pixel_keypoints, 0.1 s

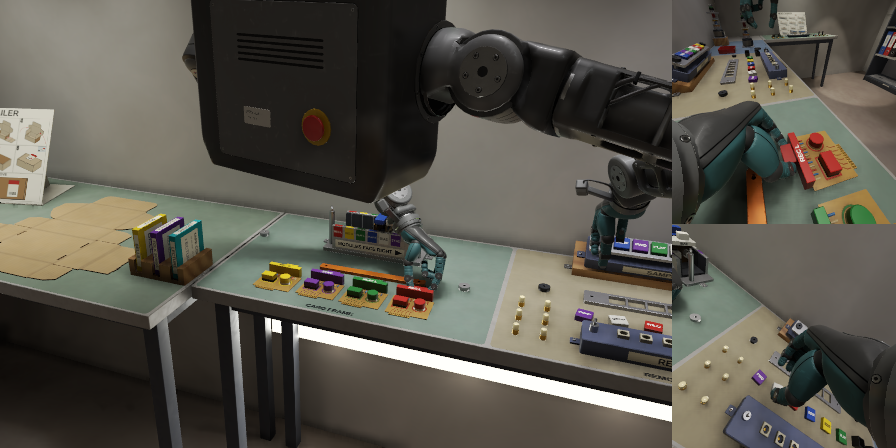R 494 57 1122, 0 92 38, 28 -36 89, 36, tips 15 21 124, 24 72 125, 6 73 125, -10 40 66. L 187 140 1319, -19 97 -13, -93 -14 33, 15, tips 14 -24 124, 15 -65 125, 6 -44 71, -10 -40 62. Base. Camera 650, 0 -93 -38

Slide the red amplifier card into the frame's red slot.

R774453500t500500500i500500500m500500500r500500500 L592501476579580490589584493t504468489i506530487m500500498r500499497 B500500500
